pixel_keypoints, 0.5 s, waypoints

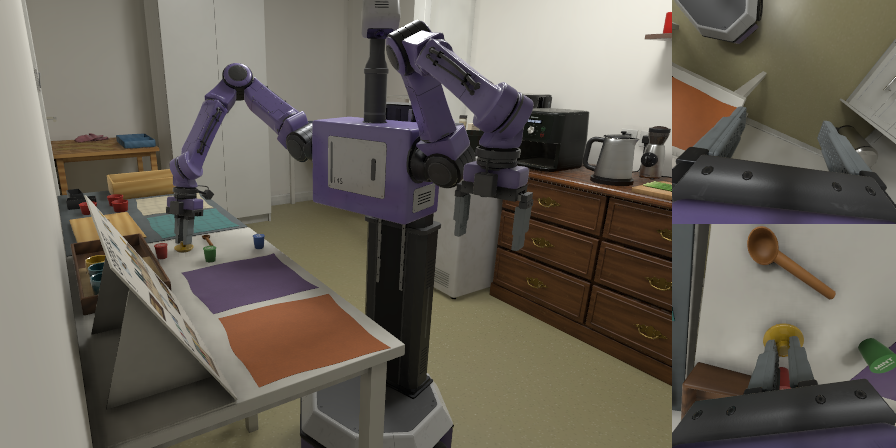R -445 46 1376, -8 99 13, 93 12 -35, 17. L 266 19 821, -1 95 31, 75 21 -63, 94. Base. Camera 503, 1 -95 -31

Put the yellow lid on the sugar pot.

R348451494343512493350513495 L658414500 B500500500
